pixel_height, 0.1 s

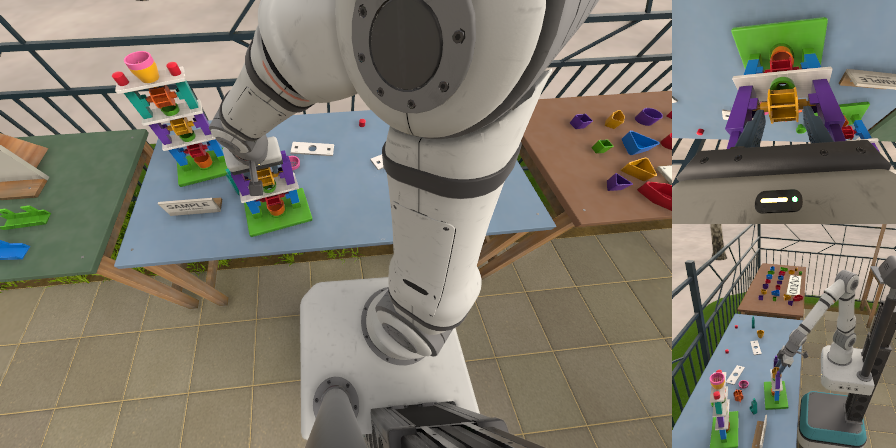R -186 490 426, -11 92 37, -95 0 -30, 52. Base. Camera 704, 0 87 49, 100 0 0

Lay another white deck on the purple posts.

R259160247498493499522 B500500500
